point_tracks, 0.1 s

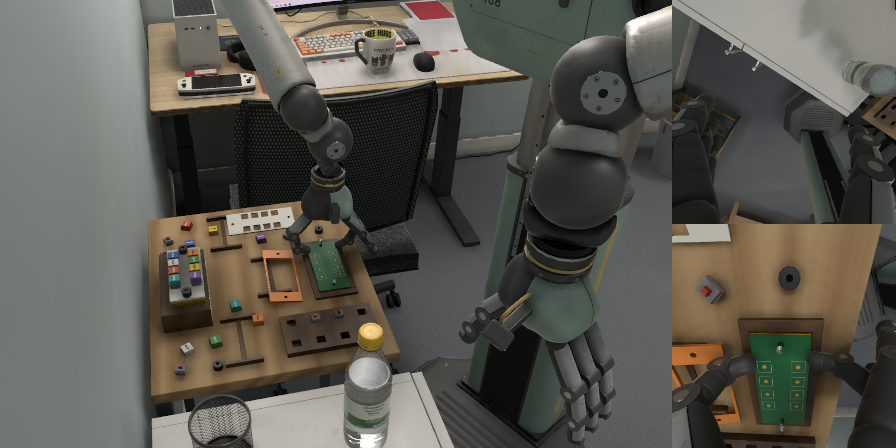R -22 48 1261, -5 81 59, 96 -13 26, 47, tips 0 -36 132, 23 90 139, 0 29 132, -23 90 139. L 196 152 689, -1 80 60, -65 -46 60, 126, tips 0 76 145, 23 -74 147, 0 -74 147, -23 -74 147. Camera 1629, 1 -80 -60
0: (326.0, 195.6, 1.191)
1: (305.9, 251.3, 1.252)
2: (340.0, 246.3, 1.270)
3: (0.000, -0.036, 0.132)
4: (0.023, 0.090, 0.139)
5: (0.000, 0.029, 0.132)
6: (-0.023, 0.090, 0.139)
10: (549.2, 283.9, 0.616)
11: (470.7, 331.2, 0.732)
12: (588.7, 415.9, 0.645)
13: (0.000, 0.076, 0.145)
14: (0.023, -0.074, 0.147)
15: (0.000, -0.074, 0.147)
16: (-0.023, -0.074, 0.147)

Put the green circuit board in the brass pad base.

0: (325.9, 196.5, 1.192)
1: (302.9, 252.6, 1.252)
2: (342.9, 246.8, 1.272)
3: (0.000, -0.038, 0.135)
4: (0.023, 0.101, 0.130)
5: (0.000, 0.039, 0.138)
6: (-0.023, 0.102, 0.130)
10: (549.1, 284.1, 0.616)
11: (470.5, 331.3, 0.733)
12: (588.5, 415.9, 0.645)
